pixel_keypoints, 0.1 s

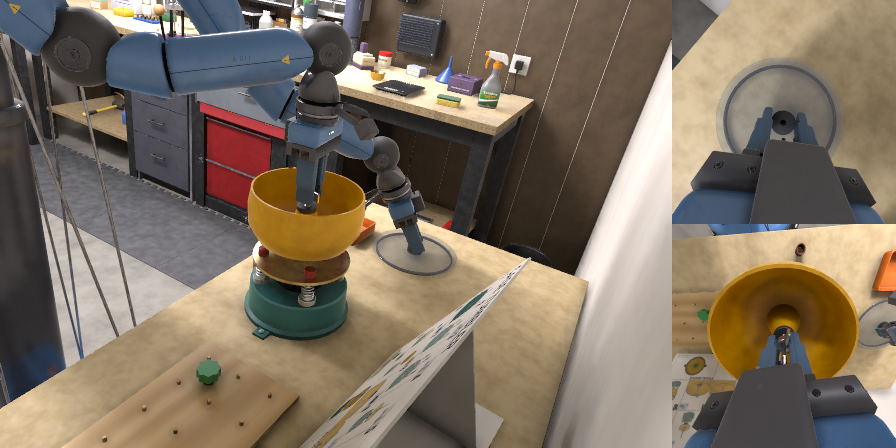R -44 -51 819, -13 88 47, 41 -38 83, 19. L 179 42 1130, 39 82 41, -5 46 -88, 33. Camera 572, 12 -88 -47

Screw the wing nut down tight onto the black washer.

R481345501470455511475448492 L561459500580531513579523487
